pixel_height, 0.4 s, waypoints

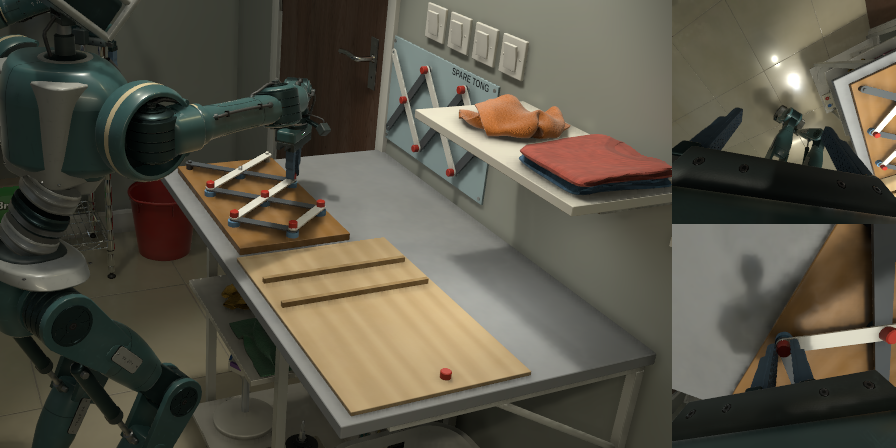R -53 807 2040, 0 100 0, -35 0 -94, 19. L -561 609 2118, 0 100 0, 96 0 -27, 110. Base. Camera 862, 3 42 91, 100 -7 0

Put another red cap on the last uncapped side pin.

R291171055500500500515 L089071253
